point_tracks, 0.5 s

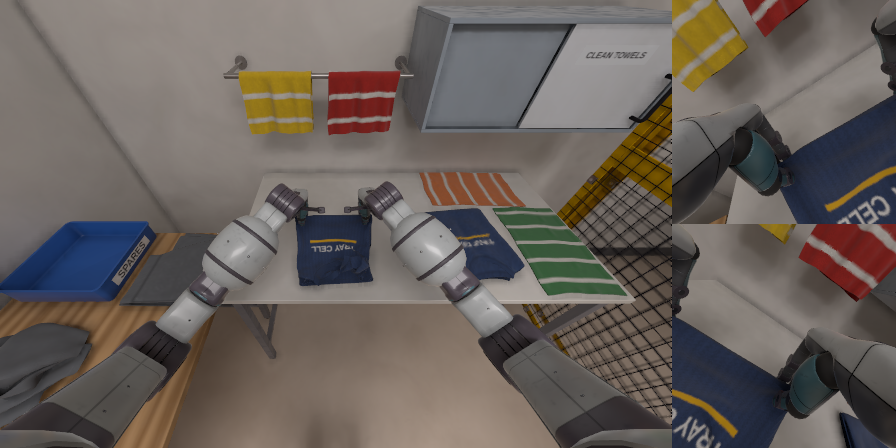R 105 -33 907, 0 57 83, -3 -82 56, 9, tips 21 34 154, 30 63 155, 3 63 156. L -125 -29 903, -1 56 83, 4 83 -56, 7, tips 20 -33 153, 30 -60 154, 4 -62 155. Base. Head 0 46. Camera 764, 0 -69 -72
0: (366.3, 193.0, 0.808)
1: (363.1, 217.3, 0.899)
2: (362.4, 211.2, 0.915)
3: (0.021, 0.034, 0.154)
4: (0.030, 0.063, 0.155)
5: (0.003, 0.063, 0.156)
10: (298.1, 194.3, 0.804)
11: (301.8, 218.3, 0.895)
12: (302.0, 212.5, 0.911)
13: (0.020, -0.033, 0.153)
14: (0.030, -0.060, 0.154)
15: (0.004, -0.062, 0.155)
base: (0.000, 0.000, 0.000)
head: (-0.002, 0.804)

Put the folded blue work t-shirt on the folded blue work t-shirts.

0: (367.8, 190.0, 0.771)
1: (364.1, 213.4, 0.868)
2: (363.5, 208.8, 0.878)
3: (0.025, 0.073, 0.140)
4: (0.028, 0.040, 0.144)
5: (0.007, 0.051, 0.149)
10: (296.6, 191.2, 0.767)
11: (300.6, 214.5, 0.864)
12: (300.7, 209.9, 0.874)
13: (0.025, -0.070, 0.141)
14: (0.028, -0.039, 0.144)
15: (0.007, -0.050, 0.149)
